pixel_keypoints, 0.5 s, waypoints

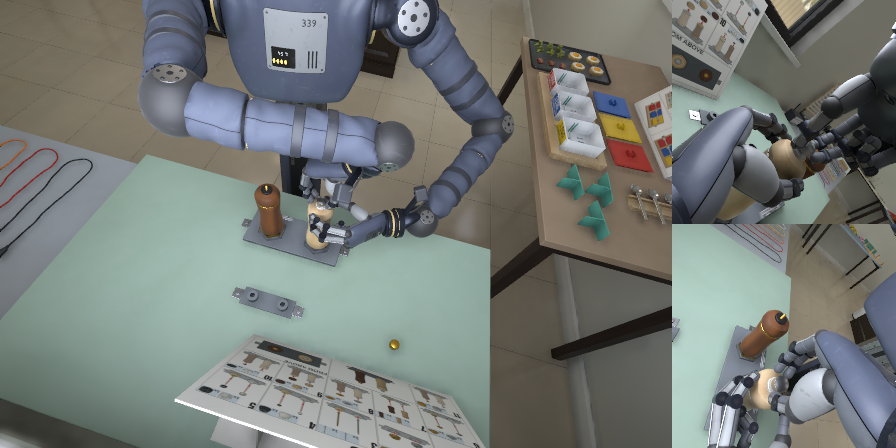R -31 -50 664, -8 55 83, -84 -49 24, 23, tips 15 28 124, 24 66 125, 7 66 125, -10 40 66, -21 39 59. L -29 -28 692, -87 -45 21, 49 -70 52, 46, tips 15 -15 124, 24 -76 125, 7 -77 125, -10 -43 56, -22 -42 51. Base. Camera 711, 9 -55 -83

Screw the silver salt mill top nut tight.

R488401499489467504480459495t500508501i500490500m500493500r500500500l500500499 L535517500491468495479492506t502468492i498515497m500518494r500500500l500500500 B500500500
